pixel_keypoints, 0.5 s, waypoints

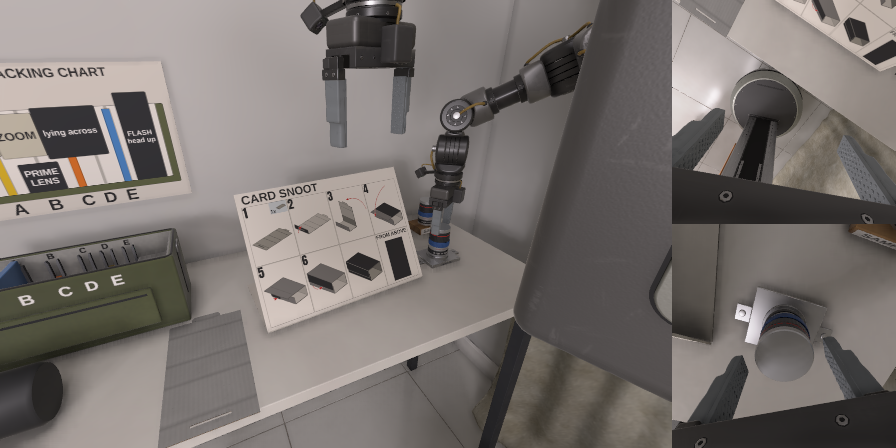R 293 2 868, 2 90 44, 60 -36 71, 74. L 46 -123 409, 3 90 43, 72 -32 62, 110. Base. Camera 492, -3 -90 -43

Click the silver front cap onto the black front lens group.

R618407447605483447617466452 L536199501 B500500500
